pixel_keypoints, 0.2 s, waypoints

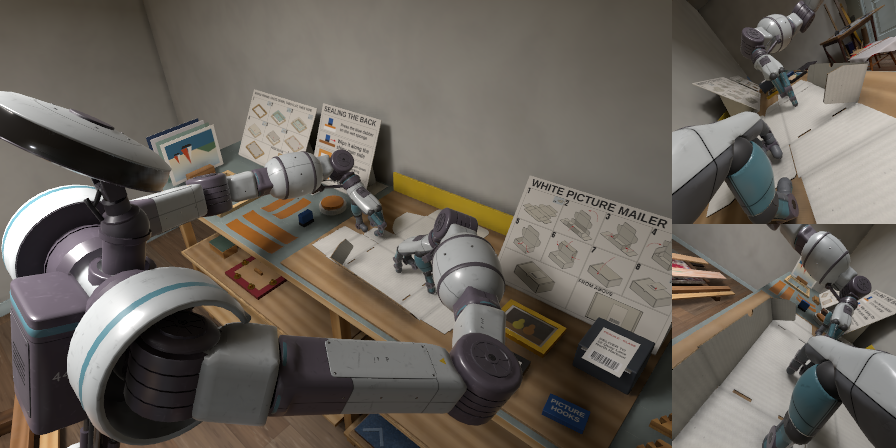R 222 152 1348, 10 81 58, -63 -39 66, 70, tips 20 -4 153, 21 119 154, 8 54 93. L 120 31 1569, 23 88 43, -64 -20 74, 20, tips 24 -30 133, 25 -87 135, 8 -55 93. Base. Camera 938, -9 -82 -57

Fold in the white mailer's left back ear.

R578542507587600513567578504t512510502i500496500m500500500 L532465495536512492542516497t501500500i500500501m500501500 B500500500
